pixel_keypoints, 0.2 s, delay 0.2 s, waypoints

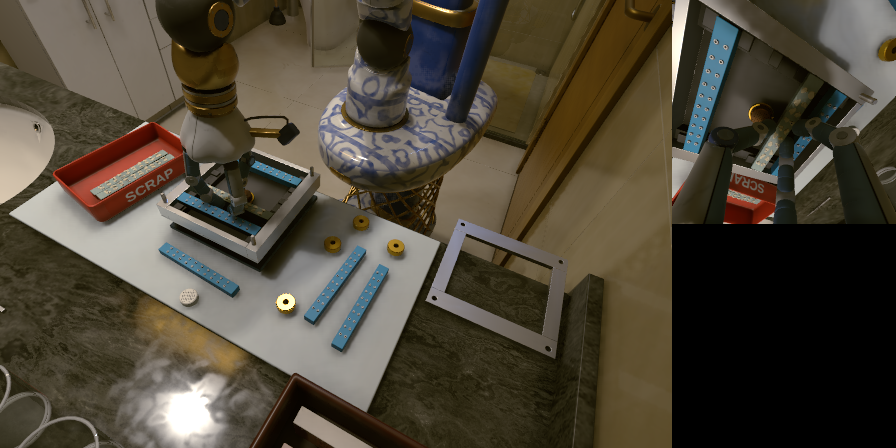R -158 -37 554, -8 70 71, -47 61 -64, 18, tips 0 -19 147, 16 10 145, -9 9 148. Camera 481, 4 -64 -77

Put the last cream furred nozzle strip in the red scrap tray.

R378336469396441466387455484t500505498i497498499m508492496
